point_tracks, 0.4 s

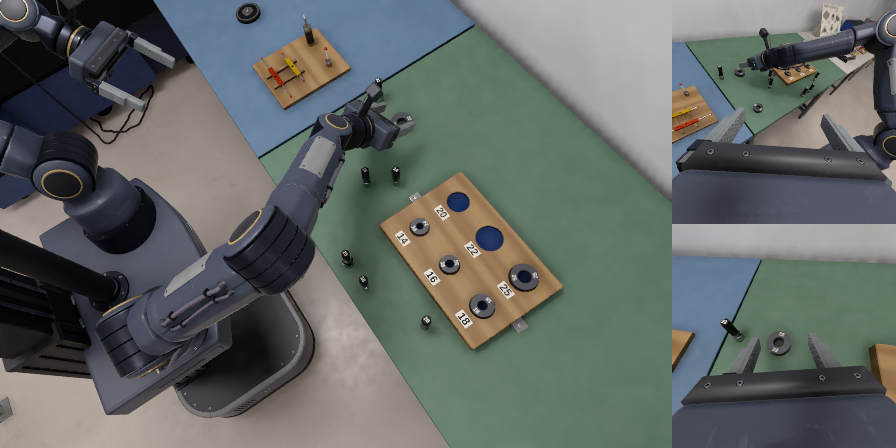R 128 -230 983, 63 -33 70, 71 61 -35, 69. L -328 -256 818, 88 42 24, -24 81 -53, 110. Base. Camera 925, -13 -37 -92
0: (361.5, 126.5, 0.898)
1: (378.7, 105.6, 0.998)
2: (410.0, 127.2, 0.967)
10: (85.0, 46.5, 0.789)
11: (135.1, 105.1, 0.784)
12: (168.1, 58.2, 0.853)
base: (0.000, 0.000, 0.000)

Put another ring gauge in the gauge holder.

0: (364.2, 123.9, 0.924)
1: (379.7, 103.0, 1.024)
2: (410.9, 123.3, 0.993)
10: (84.9, 46.6, 0.789)
11: (135.0, 105.2, 0.784)
12: (168.0, 58.2, 0.853)
